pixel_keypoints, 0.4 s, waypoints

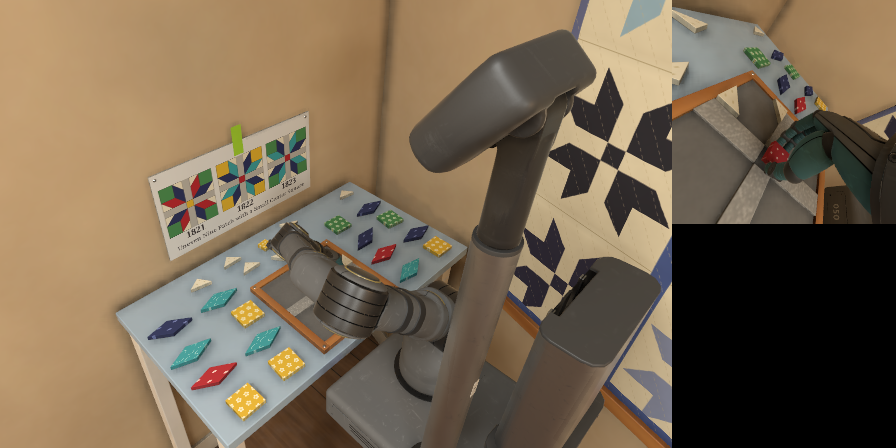R -25 131 1162, -1 78 63, 72 -43 55, 25, tips 13 20 105, 17 57 105, 3 57 105. Base. Camera 1691, 1 -78 -63

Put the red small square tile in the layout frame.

R489527505485589508493579501t501510498i501493498m500497499 B500500500
